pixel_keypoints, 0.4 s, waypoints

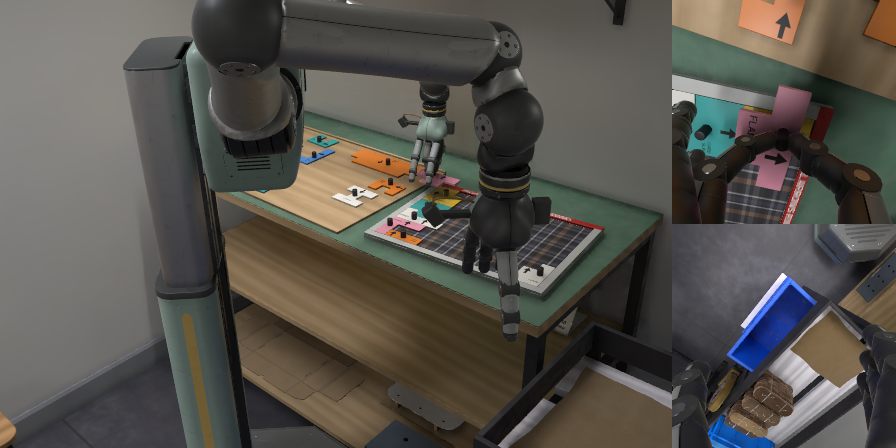R 207 88 933, 5 88 48, -3 -48 88, 126, tips 0 -75 145, 23 74 147, 0 74 147, -23 74 147. L 253 -147 1886, 4 89 45, 52 -41 75, 7, tips 0 12 144, 23 -79 145, 0 -13 146, -23 -78 145. Base. Camera 873, -5 -88 -48

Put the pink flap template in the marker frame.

R663477500671651500646556500 L628355480628419481625423484t500479489i500500500m500532481r500500500 B500500500
